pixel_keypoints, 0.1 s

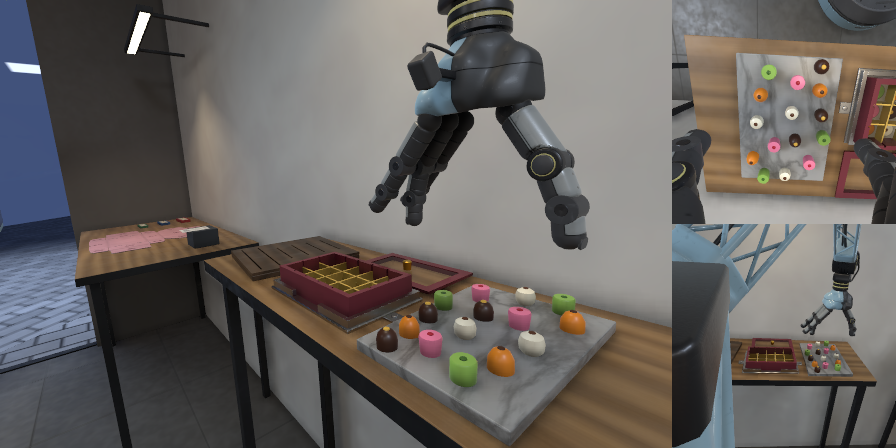R 152 -9 361, 6 98 18, -59 -11 80, 150, tips 0 -88 176, 30 121 160, 0 85 178, -30 120 161. Camera 232, -6 -98 -18

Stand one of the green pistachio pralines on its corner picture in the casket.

R639323490715511513581487476t500510500i500503497m500490500r500504496
